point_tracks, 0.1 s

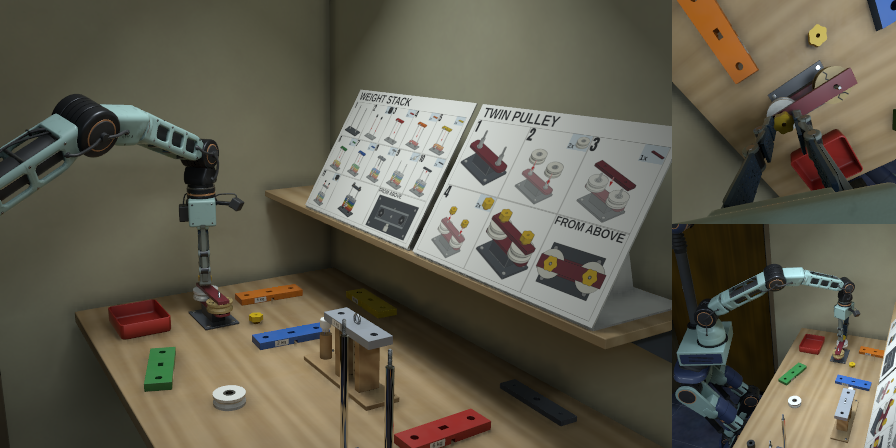R -303 114 1704, 0 97 25, 19 24 -95, 29. Camera 628, 0 -97 -25
0: (201.6, 222.1, 1.675)
1: (203.7, 269.2, 1.728)
2: (204.1, 275.7, 1.681)

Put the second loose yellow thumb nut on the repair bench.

0: (201.5, 220.9, 1.674)
1: (200.1, 269.4, 1.717)
2: (207.6, 273.0, 1.691)
